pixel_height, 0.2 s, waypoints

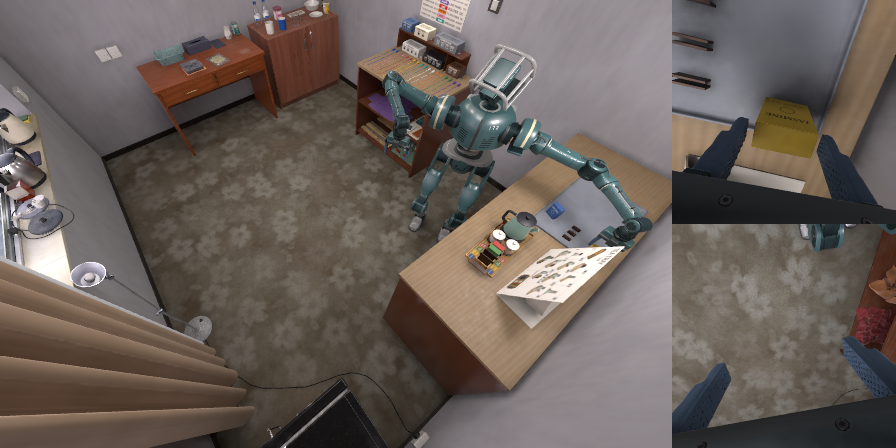R 305 1093 1175, 0 100 0, 86 0 -52, 110. L 1236 1212 622, -1 100 0, 59 0 -81, 68. Base. Camera 1298, -2 84 54, 100 3 0

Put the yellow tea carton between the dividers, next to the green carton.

R395153204 L597248078500500500500 B500500500
